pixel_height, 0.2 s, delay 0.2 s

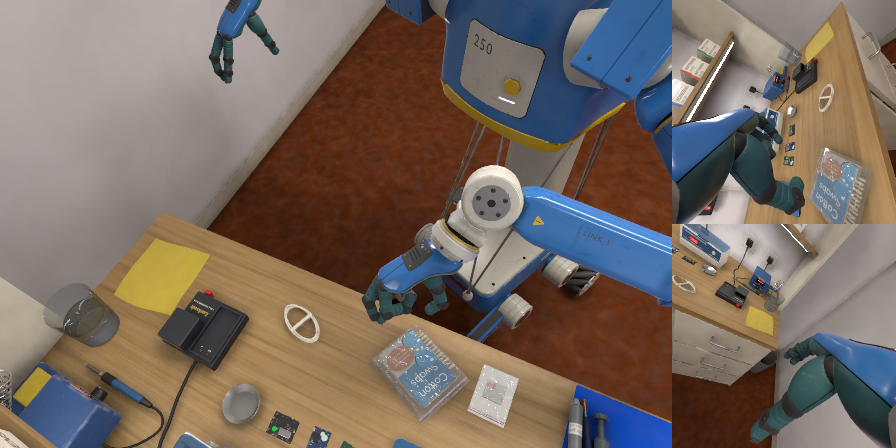R -253 523 807, 0 100 0, -80 0 -61, 96, tips 15 -12 123, 21 106 124, 4 106 125. L 10 628 283, -5 94 -33, 98 11 18, 38, tips 15 -10 115, 15 -83 115, 6 -43 74. Base. Camera 769, -12 80 59, 99 15 0

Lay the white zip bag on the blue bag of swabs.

R249062247500500500500 L442336116480527498501t500500500i500500500m500500500 B500500500
